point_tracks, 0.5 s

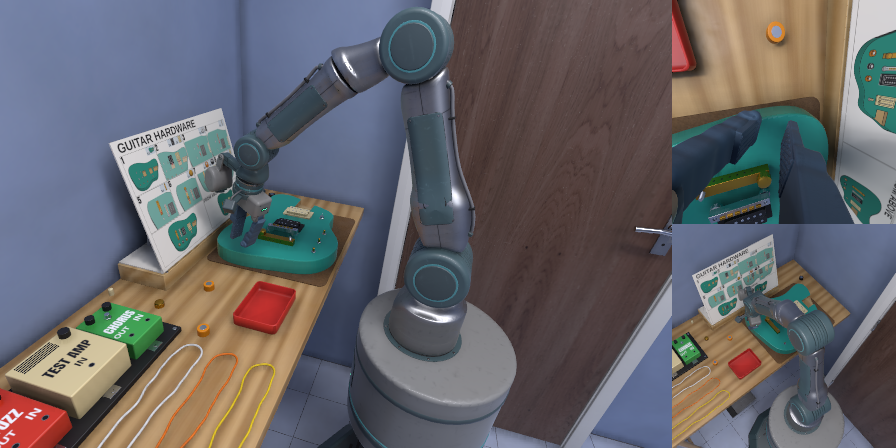R -248 26 923, -32 75 58, -74 -58 33, 26. Base. Camera 575, 9 -88 -47
0: (245.5, 195.5, 0.853)
1: (243.1, 238.5, 0.915)
2: (231.1, 227.8, 0.930)
base: (0.000, 0.000, 0.000)

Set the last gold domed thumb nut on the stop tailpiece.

0: (201.5, 228.9, 0.747)
1: (199.6, 272.5, 0.814)
2: (180.8, 262.9, 0.812)
